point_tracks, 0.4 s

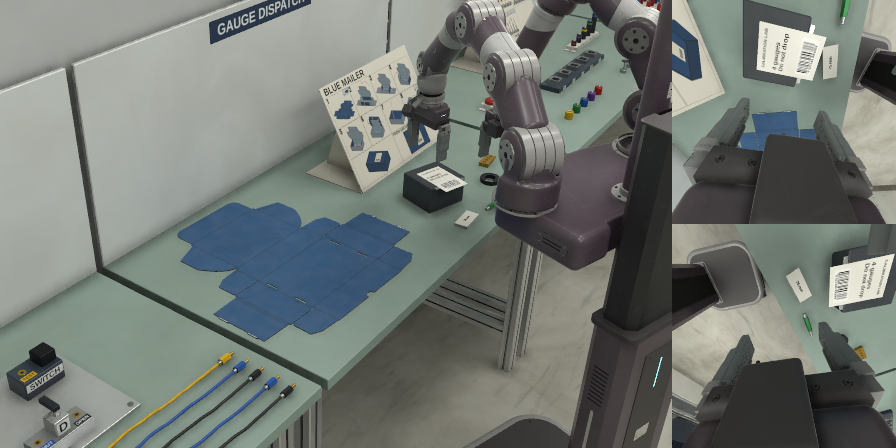R 396 -154 2125, -4 83 56, -60 -47 65, 94. L 228 -189 2188, -1 85 53, 60 42 -67, 94. Base. Camera 1174, 2 -85 -53
0: (505.6, 115.0, 2.058)
1: (515.3, 169.5, 2.088)
2: (481.5, 149.7, 2.162)
10: (429.2, 103.0, 2.125)
11: (441.7, 155.7, 2.150)
12: (410.9, 139.0, 2.227)
base: (0.000, 0.000, 0.000)

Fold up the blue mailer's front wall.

0: (505.9, 114.8, 2.059)
1: (515.5, 169.3, 2.088)
2: (481.7, 149.5, 2.162)
10: (429.4, 102.9, 2.125)
11: (441.9, 155.7, 2.150)
12: (411.1, 139.0, 2.227)
base: (0.005, 0.048, 0.044)
